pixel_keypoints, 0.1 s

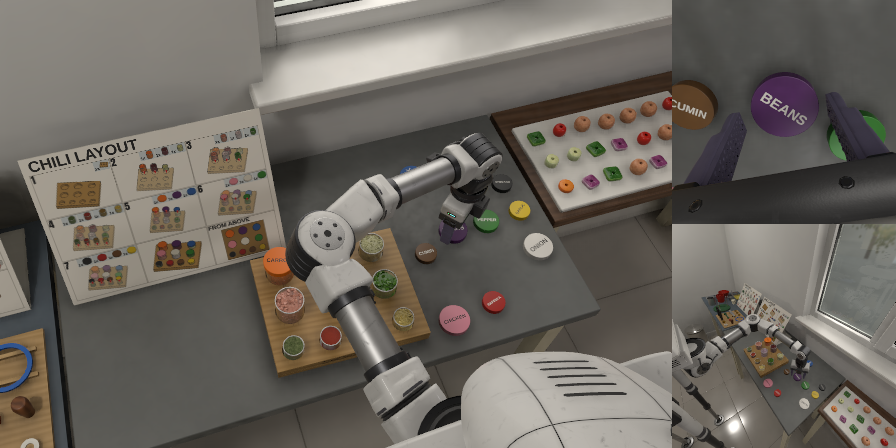R 244 1 1358, -3 54 84, 55 -69 47, 70. Base. Camera 1165, 3 -54 -84

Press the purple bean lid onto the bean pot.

R628454508 B500500500
